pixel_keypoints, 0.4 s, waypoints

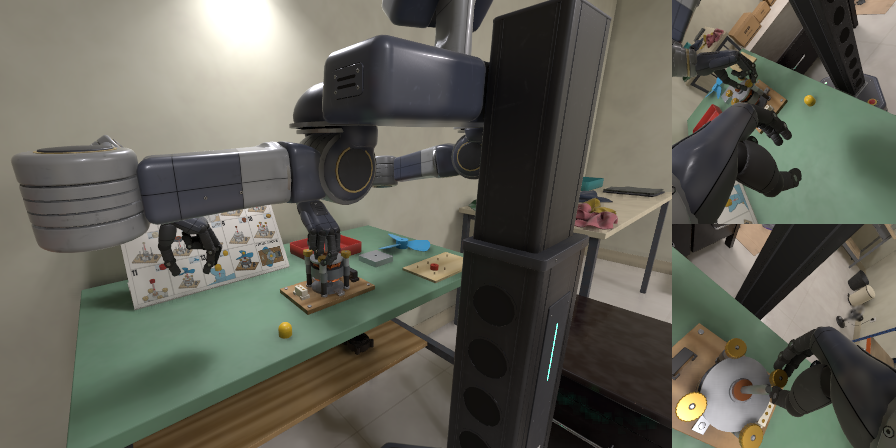R -31 81 761, -9 95 30, 62 29 -72, 19, tips 15 28 124, 24 63 125, 7 61 125, -10 40 65, -22 39 59. L -281 84 618, 1 97 26, -96 9 -27, 40, tips 15 -19 124, 24 -74 125, 7 -74 125, -10 -40 66, -22 -39 59. Base. Camera 388, -2 -97 -26

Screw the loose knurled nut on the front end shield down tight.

R485478491486545496485551507t502514496i499490497m499494497r500500495l501501496 L347473499t500500500i500500500m500500500r500500500l500500500 B500500500
